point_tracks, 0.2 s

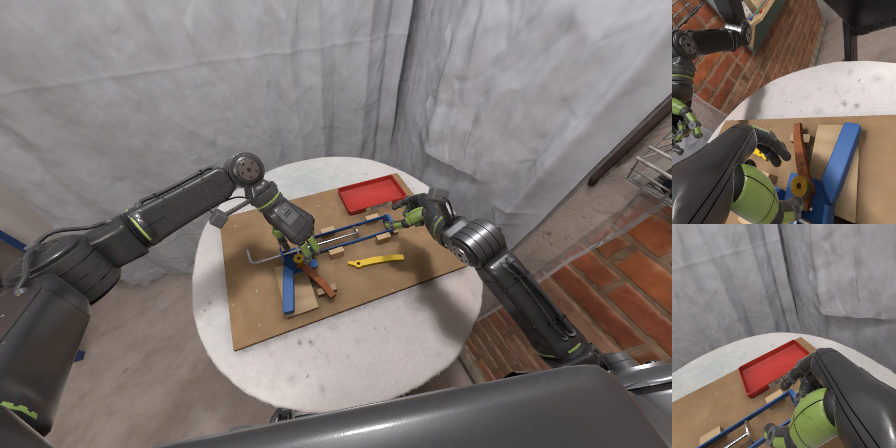R 139 -22 619, -67 16 72, 43 -71 56, 28, tips 15 16 124, 15 74 125, 6 44 74, -10 40 66, -21 39 60. L -94 66 611, 0 61 79, -88 -38 29, 44, tips 15 -19 124, 23 -78 125, 6 -79 125, -10 -40 65, -21 -39 59. Base. Head -9 52. Camera 625, 0 -61 -79
0: (440.7, 203.4, 0.532)
1: (389.3, 220.8, 0.605)
2: (395.4, 207.1, 0.632)
3: (0.015, 0.016, 0.124)
4: (0.015, 0.074, 0.125)
5: (0.006, 0.044, 0.074)
6: (-0.010, 0.040, 0.066)
7: (-0.021, 0.039, 0.060)
10: (288.3, 219.6, 0.516)
11: (284.6, 245.3, 0.621)
12: (307.0, 256.3, 0.602)
13: (0.015, -0.019, 0.124)
14: (0.023, -0.078, 0.125)
15: (0.006, -0.079, 0.125)
16: (-0.010, -0.040, 0.065)
17: (-0.021, -0.039, 0.059)
base: (0.000, 0.000, 0.000)
head: (-0.158, 0.908)

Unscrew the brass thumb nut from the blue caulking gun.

0: (440.9, 203.3, 0.533)
1: (390.0, 219.8, 0.608)
2: (395.2, 208.1, 0.631)
3: (0.015, 0.020, 0.124)
4: (0.015, 0.073, 0.125)
5: (0.006, 0.043, 0.074)
6: (-0.010, 0.040, 0.065)
10: (289.6, 223.0, 0.524)
11: (290.4, 243.7, 0.636)
12: (303.0, 262.9, 0.603)
13: (0.015, -0.017, 0.124)
14: (0.024, -0.076, 0.126)
15: (0.006, -0.077, 0.125)
16: (-0.010, -0.040, 0.066)
17: (-0.021, -0.039, 0.060)
head: (-0.160, 0.907)
